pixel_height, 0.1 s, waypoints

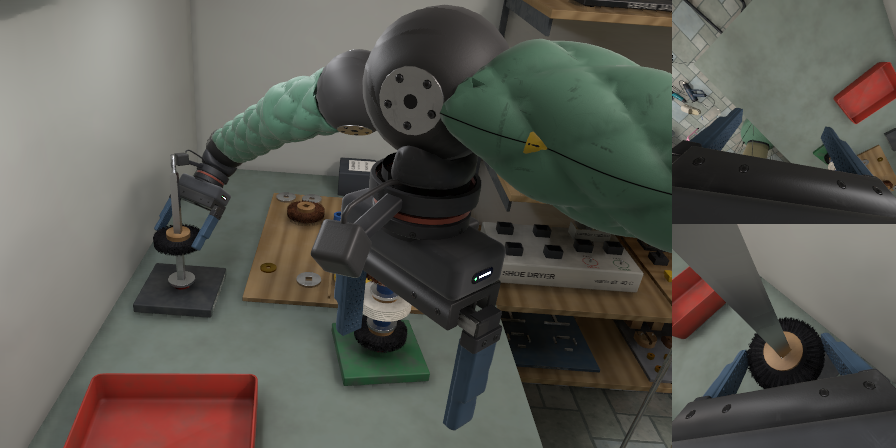R -283 629 1076, -40 71 -59, -83 0 56, 99. L 67 302 349, 0 100 0, -61 0 79, 110. Base. Camera 777, 3 48 88, 100 -6 0

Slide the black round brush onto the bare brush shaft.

R180257093500500500490 L399358475500500500500 B500500500
